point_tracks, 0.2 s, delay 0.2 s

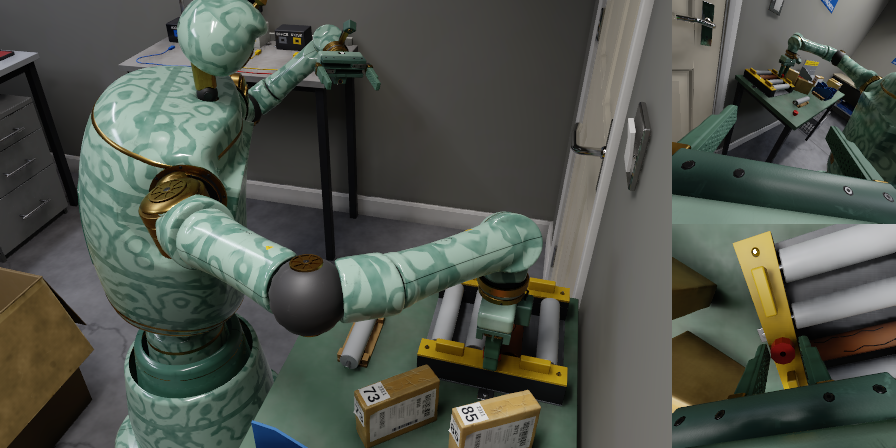R 240 196 926, 5 83 56, 34 -54 77, 37. L 39 -327 1409, 28 66 -70, -94 6 -32, 110. Base. Camera 760, -4 -83 -56
0: (500.0, 290.7, 0.859)
1: (489.0, 363.8, 0.904)
2: (494.3, 337.9, 0.948)
10: (337.1, 58.7, 1.493)
11: (325.1, 82.6, 1.388)
12: (377.3, 83.4, 1.430)
base: (0.000, 0.000, 0.000)

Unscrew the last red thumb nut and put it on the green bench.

0: (500.3, 290.7, 0.859)
1: (486.9, 363.5, 0.905)
2: (496.2, 338.6, 0.947)
10: (337.2, 58.8, 1.493)
11: (325.2, 82.7, 1.388)
12: (377.4, 83.4, 1.430)
